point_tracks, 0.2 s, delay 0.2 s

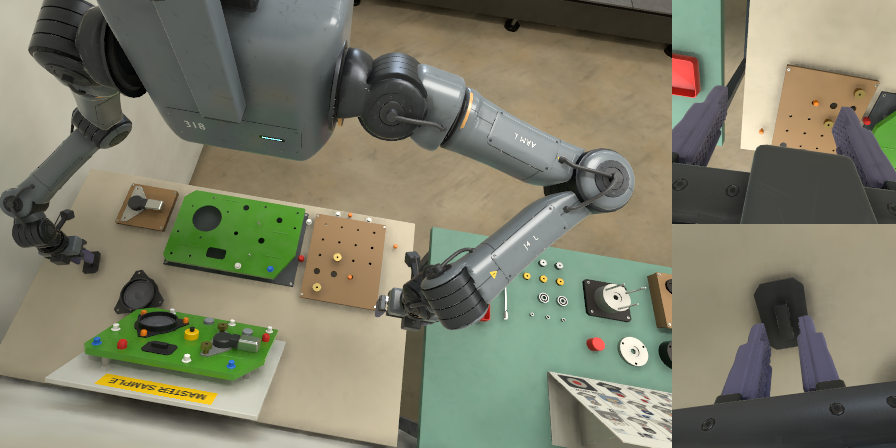R -766 105 1105, -5 40 92, 99 -6 8, 27. L 147 201 811, -5 40 91, -98 -18 2, 94. Base. Camera 1135, 5 -40 -92
0: (56.6, 243.7, 0.995)
1: (74.3, 258.0, 1.103)
2: (90.5, 256.9, 1.107)
10: (414.5, 302.5, 0.701)
11: (375.6, 308.7, 0.812)
12: (426.2, 318.0, 0.810)
base: (0.000, 0.000, 0.000)

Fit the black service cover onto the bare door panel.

0: (59.8, 244.8, 1.005)
1: (77.0, 258.9, 1.113)
2: (93.0, 257.7, 1.117)
